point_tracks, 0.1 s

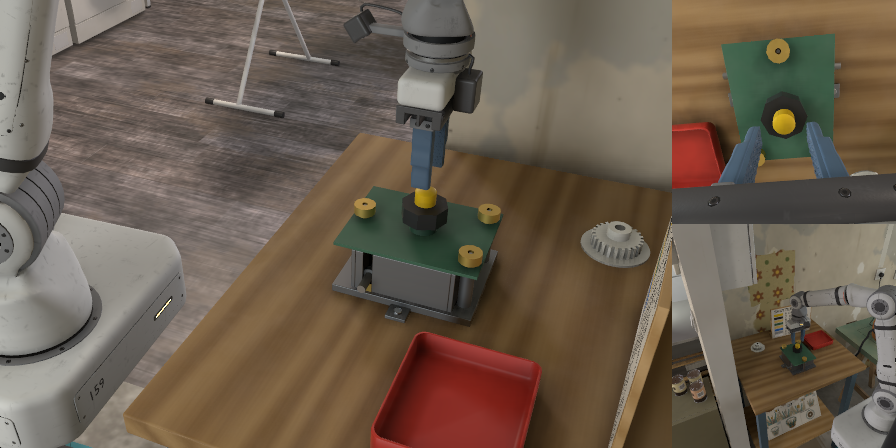R 101 -63 807, 0 82 57, 38 -52 76, 42. Base. Camera 1412, 0 -83 -56
0: (436.0, 61.1, 0.739)
1: (418.9, 178.6, 0.783)
2: (435.2, 152.5, 0.830)
base: (0.000, 0.000, 0.000)

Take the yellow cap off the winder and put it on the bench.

0: (434.4, 83.7, 0.753)
1: (417.5, 197.9, 0.797)
2: (433.6, 171.1, 0.844)
